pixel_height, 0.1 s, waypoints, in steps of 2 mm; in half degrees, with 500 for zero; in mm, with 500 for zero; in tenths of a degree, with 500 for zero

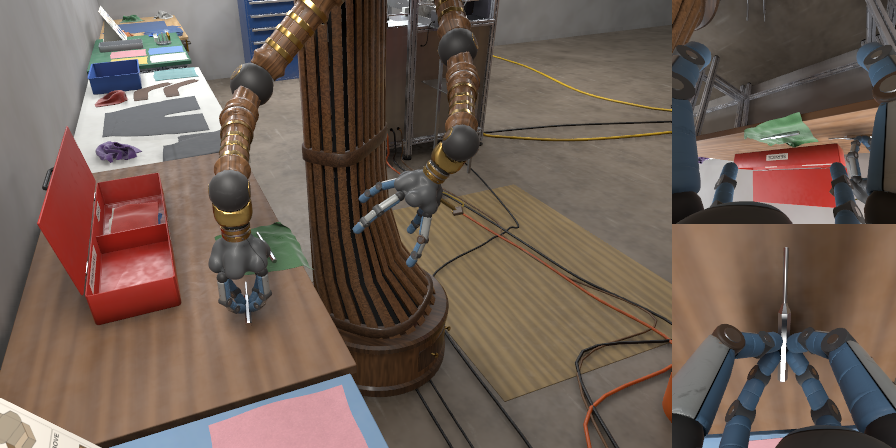R -223 714 873, 0 100 0, 85 0 -53, 11, tips 0 -16 176, 15 3 177, 2 15 176, -16 -3 176. L 109 655 1085, -57 82 7, 48 40 -78, 195, tips 0 109 179, 110 0 179, 0 -110 179, -110 0 179. Base. Camera 1599, -2 51 86, 100 3 0

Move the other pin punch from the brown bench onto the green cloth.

R248284452500500500489t500507496i487497493m498488493r511503494 L386227472t500500500i500500500m500500500r500500500 B500500500
